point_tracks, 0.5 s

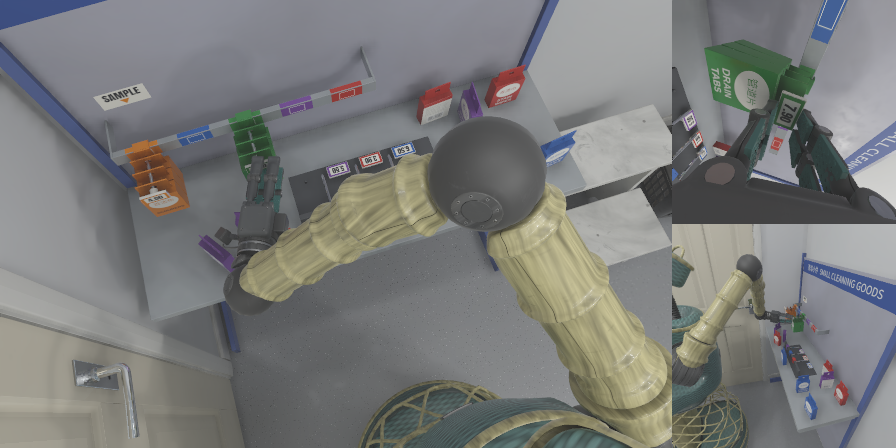R -127 -98 988, 7 -90 43, -8 -44 -90, 27. Camera 1115, -5 -34 -94
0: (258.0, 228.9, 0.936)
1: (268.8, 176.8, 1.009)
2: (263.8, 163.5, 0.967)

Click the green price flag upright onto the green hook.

0: (258.3, 229.6, 0.937)
1: (269.6, 179.2, 1.015)
2: (263.3, 162.4, 0.962)
